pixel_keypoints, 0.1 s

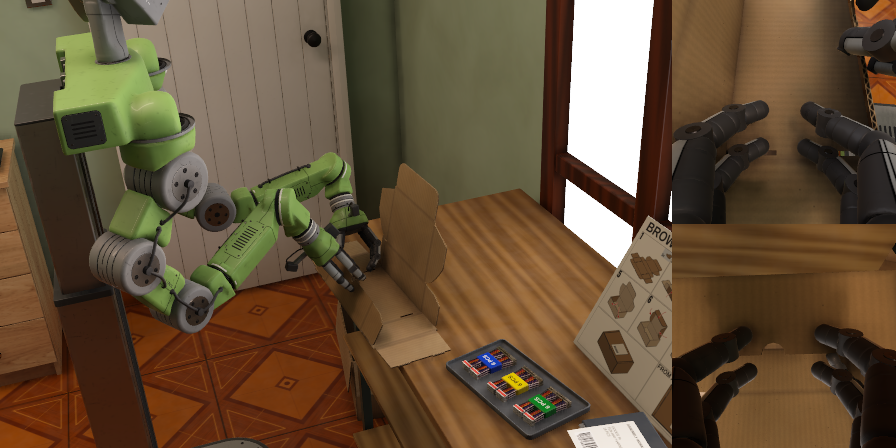R 31 115 1915, 60 60 53, -34 -41 85, 51, tips 18 -33 146, 18 34 146, -18 33 147, -18 -33 146. L 64 103 2023, 29 93 -22, -94 24 -26, 26, tips 18 21 146, 18 -21 147, -18 -21 147, -18 20 146. Base. Camera 1842, -8 -88 -46

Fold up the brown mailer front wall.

R468534496509586494497563497t500500500i500502501m500500500r500499500 L510499502513571501534563502t500500500i500499500m500497502r500512503
